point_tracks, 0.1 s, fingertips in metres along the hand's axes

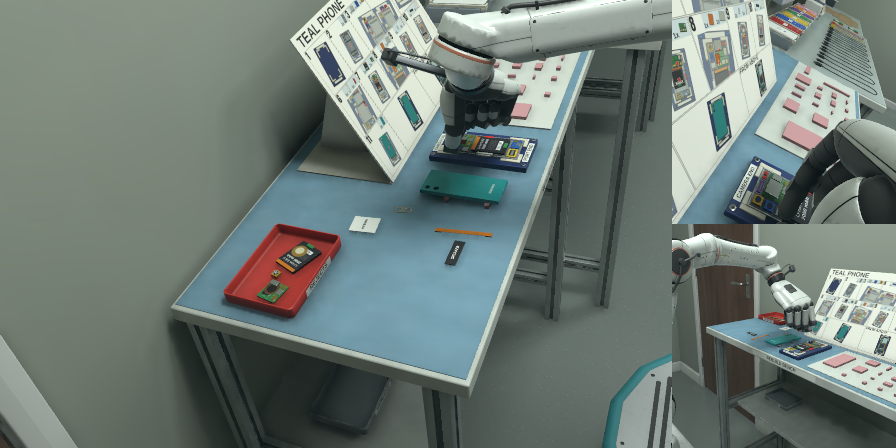R 210 -139 1180, -1 73 69, 44 -61 65, 0, tips 25 53 155, 26 80 157, 9 63 93, -14 60 83, -31 58 75. Base. Camera 710, -15 -77 -63
0: (467.1, 81.8, 1.097)
1: (455.1, 145.4, 1.173)
2: (458.9, 139.2, 1.187)
3 thumb: (0.025, 0.053, 0.155)
4 index: (0.026, 0.080, 0.157)
5 middle: (0.009, 0.063, 0.093)
6 ring: (-0.014, 0.060, 0.083)
7 little: (-0.031, 0.058, 0.075)
base: (0.000, 0.000, 0.000)

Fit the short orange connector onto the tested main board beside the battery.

0: (476.5, 74.7, 1.124)
1: (464.9, 136.8, 1.201)
2: (468.9, 130.8, 1.214)
3 thumb: (0.025, 0.056, 0.153)
4 index: (0.027, 0.075, 0.154)
5 middle: (0.009, 0.063, 0.092)
6 ring: (-0.014, 0.060, 0.082)
7 little: (-0.030, 0.058, 0.075)
